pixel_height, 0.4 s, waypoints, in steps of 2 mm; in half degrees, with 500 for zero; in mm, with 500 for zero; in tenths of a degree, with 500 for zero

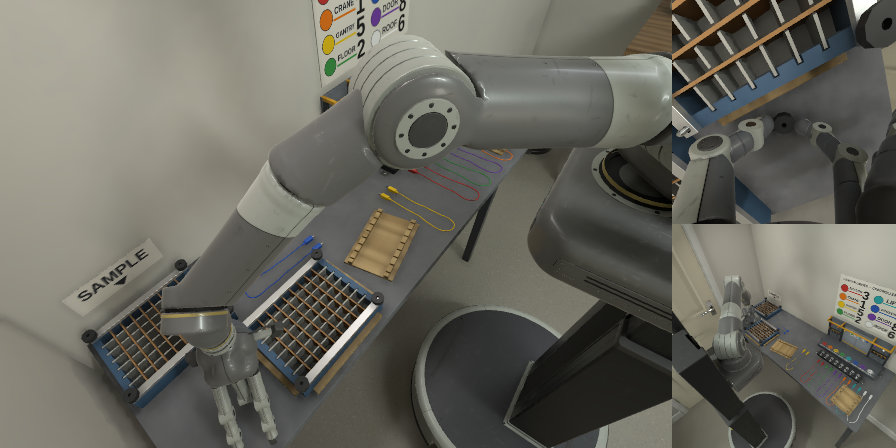R -232 730 224, 1 100 -3, 30 -3 -95, 25, tips 0 -25 176, 30 125 157, 0 23 178, -30 124 157. Base. Camera 1556, -6 77 64, 100 7 0

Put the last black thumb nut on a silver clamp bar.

R246374414500500500483t500512496i500486511m500482493r500488509 B500500501
